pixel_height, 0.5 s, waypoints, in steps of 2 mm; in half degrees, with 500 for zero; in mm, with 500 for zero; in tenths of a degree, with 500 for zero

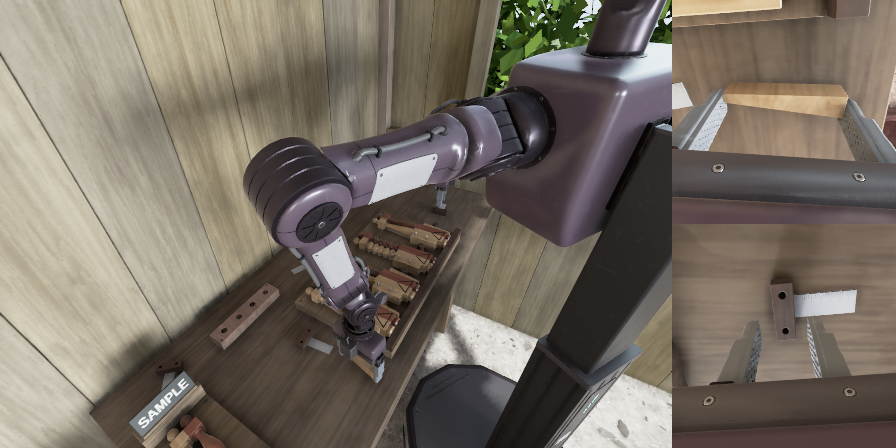R 358 684 1061, 0 100 1, 48 -1 88, 38. L 13 711 426, 1 100 0, 73 0 -68, 92. Base. Camera 1546, -4 59 81, 100 6 0

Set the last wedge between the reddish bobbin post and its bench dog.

R440199431499501501500 L368320458500451500490 B500500500
